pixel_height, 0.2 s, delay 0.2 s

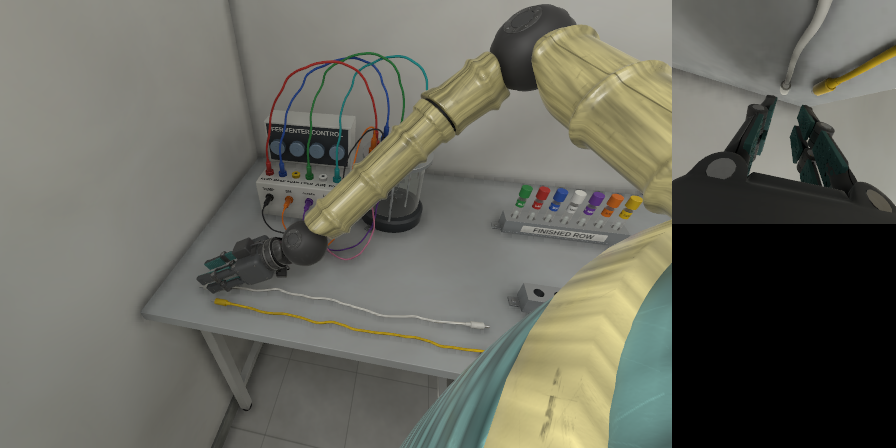R -266 543 459, -88 47 7, -8 -1 -100, 30. Base. Camera 602, -1 66 75, 100 1 0

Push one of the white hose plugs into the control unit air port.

R209279033502497513500 B500500500
